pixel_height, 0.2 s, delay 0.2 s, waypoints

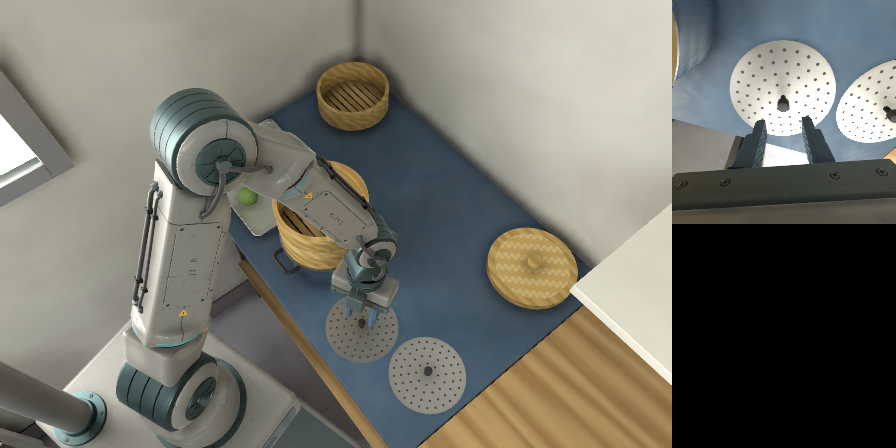R -6 971 372, -9 98 -19, 90 0 -44, 38. Camera 1042, -5 86 51, 100 5 0

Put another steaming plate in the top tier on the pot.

R360315065501501499500
